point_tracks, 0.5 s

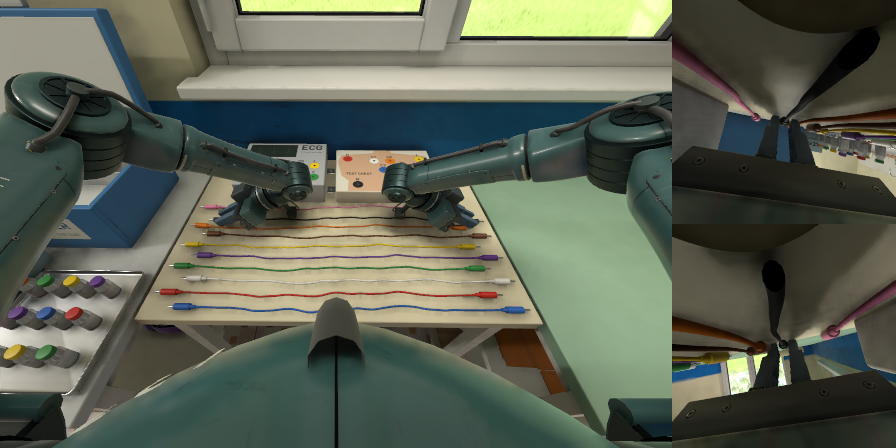R 304 -12 561, 86 33 37, 1 -76 65, 14. L -259 -15 566, -86 33 38, 0 75 -66, 15. Base. Head 0 49. Camera 430, 0 -66 -75
0: (430.2, 198.4, 0.516)
1: (470.6, 223.6, 0.550)
2: (465.4, 212.5, 0.573)
10: (261.5, 197.0, 0.520)
11: (220.2, 222.1, 0.554)
12: (224.9, 211.0, 0.577)
base: (0.000, 0.000, 0.000)
head: (0.001, 0.850)

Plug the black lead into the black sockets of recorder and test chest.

0: (427.5, 201.3, 0.522)
1: (468.4, 222.6, 0.557)
2: (465.3, 216.0, 0.570)
10: (263.8, 199.5, 0.525)
11: (221.9, 220.4, 0.561)
12: (224.6, 214.0, 0.574)
head: (-0.001, 0.848)
